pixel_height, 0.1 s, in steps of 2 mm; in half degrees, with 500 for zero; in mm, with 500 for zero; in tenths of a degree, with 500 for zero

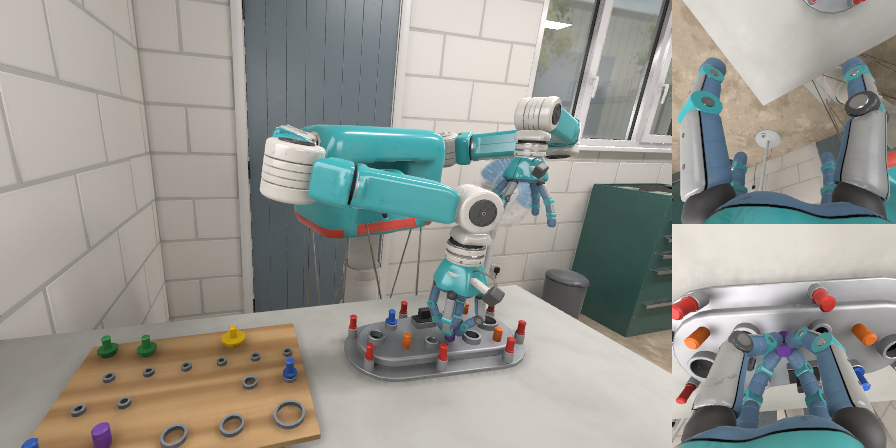R 214 319 490, -2 100 -1, -80 -1 60, 10, tips 0 -11 122, 11 0 122, 0 13 122, -13 0 122. L 417 161 705, 0 100 0, -86 0 -50, 126, tips 0 73 123, 73 0 123, 0 -73 123, -73 0 123. Base. Camera 1253, 1 27 96, 100 -4 0

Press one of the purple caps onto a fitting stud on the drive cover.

R449330464500500501490t500526480i462501463m500462463r538500465 L516213546500500500500 B500500500
